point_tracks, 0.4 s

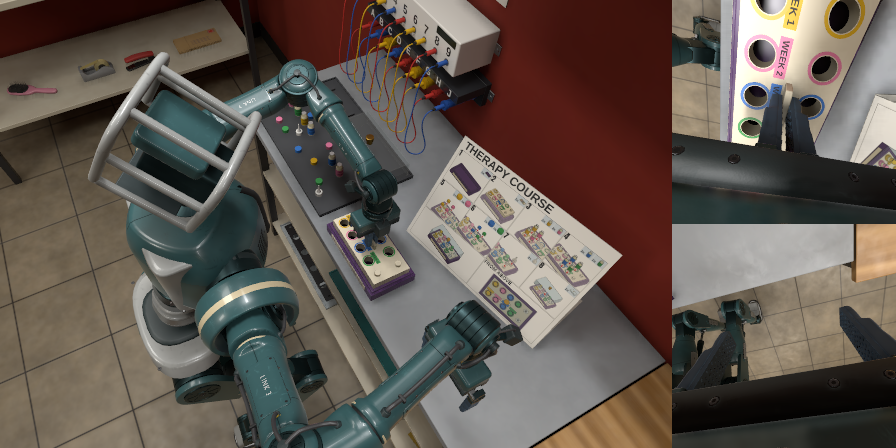R 194 264 896, 0 56 83, 45 74 -50, 110. L 87 40 1265, -3 57 82, 89 -36 29, 6. Base. Camera 1937, 0 -56 -83
0: (459.2, 348.6, 0.797)
1: (425.7, 341.4, 0.929)
2: (466.9, 407.1, 0.863)
10: (374.9, 210.3, 1.167)
11: (374.7, 237.0, 1.269)
12: (365.7, 240.9, 1.261)
base: (0.000, 0.000, 0.000)

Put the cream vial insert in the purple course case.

0: (459.2, 348.5, 0.797)
1: (425.7, 341.3, 0.929)
2: (466.9, 407.1, 0.863)
10: (372.4, 215.0, 1.177)
11: (372.8, 241.0, 1.279)
12: (365.7, 244.2, 1.274)
